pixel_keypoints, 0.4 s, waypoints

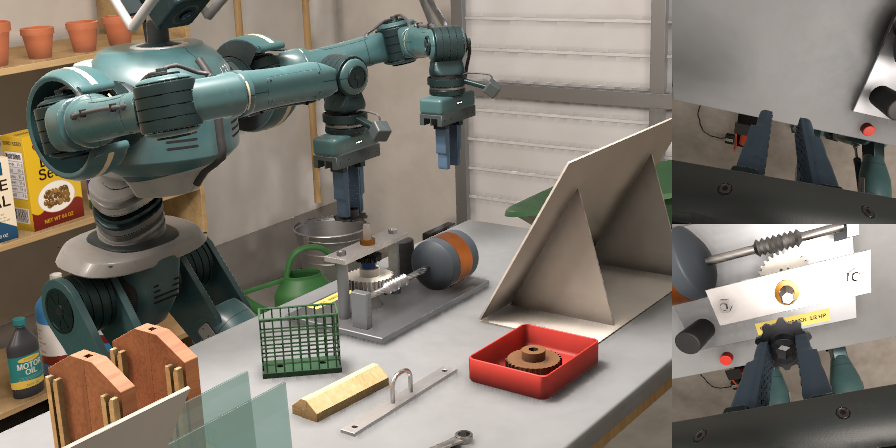R 22 -27 1767, 6 96 28, -62 25 -74, 23. L 204 -114 2014, 6 96 28, -62 25 -74, 23. Base. Camera 625, -6 -96 -27

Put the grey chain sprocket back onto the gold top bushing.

R524357478531468474524473483 L610305500605408500618400500
